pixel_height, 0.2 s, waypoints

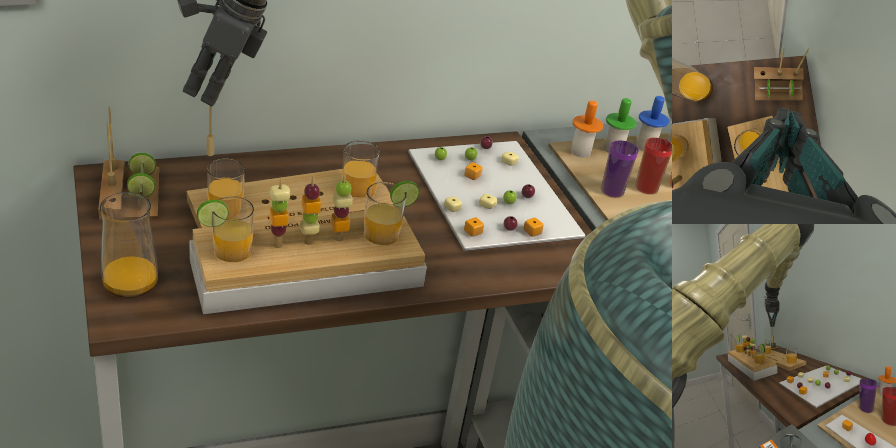R -148 753 1348, -37 93 7, 17 0 99, 2. Base. Camera 955, 4 59 80, 100 -7 0

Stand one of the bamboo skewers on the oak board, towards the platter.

R268098184499500499498 B501500500
